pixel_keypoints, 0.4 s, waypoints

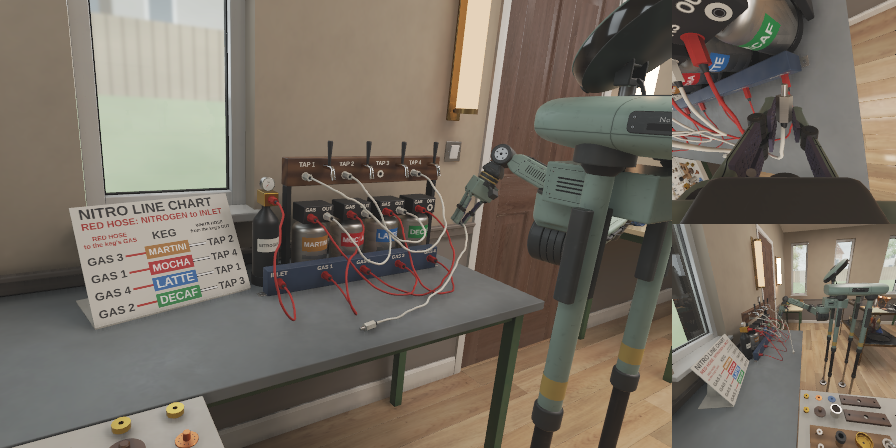R 422 -17 1477, -50 83 25, 85 42 32, 19. Base. Camera 1271, 5 -97 -25

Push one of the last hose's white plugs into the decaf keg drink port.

R631437536607475516610480515 B500500500
